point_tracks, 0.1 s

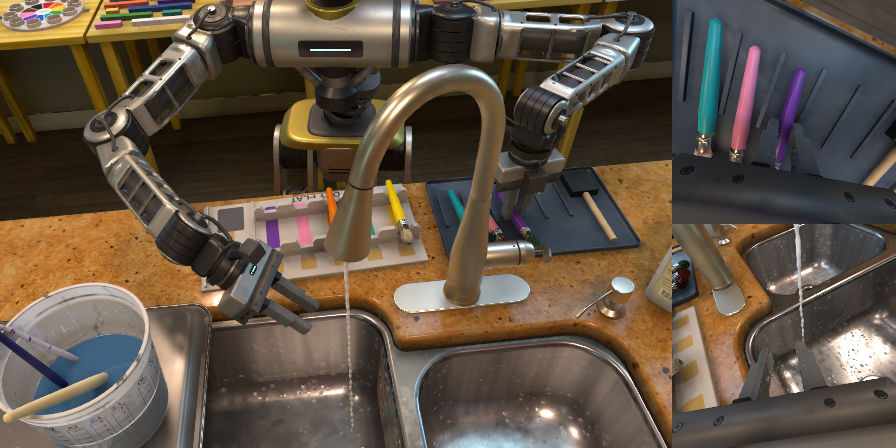R -45 135 820, 79 55 26, -24 67 -70, 30. L 316 -25 983, 4 71 71, 97 -19 14, 15. Base. Camera 1626, -4 -71 -71
0: (236.7, 271.3, 0.789)
1: (309.2, 301.1, 0.837)
2: (299.8, 327.6, 0.802)
10: (526.8, 155.6, 0.898)
11: (521.8, 207.2, 0.986)
12: (503.4, 210.9, 0.981)
base: (0.000, 0.000, 0.000)

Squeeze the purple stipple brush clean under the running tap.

0: (236.6, 271.4, 0.789)
1: (309.2, 301.1, 0.837)
2: (299.8, 327.6, 0.802)
10: (526.9, 155.5, 0.898)
11: (517.9, 208.0, 0.985)
12: (507.5, 210.0, 0.982)
